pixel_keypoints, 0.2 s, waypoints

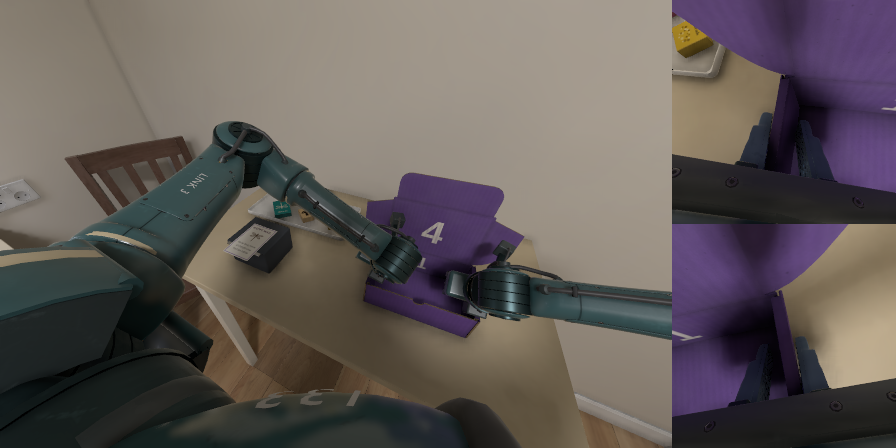R 292 153 512, 26 27 93, 92 22 -32, 26. L 104 93 565, 3 17 98, 87 48 -11, 26. Base. Camera 469, 0 -77 -64

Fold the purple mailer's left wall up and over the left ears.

R643604511615596509636606509 L549553507546559507532548505
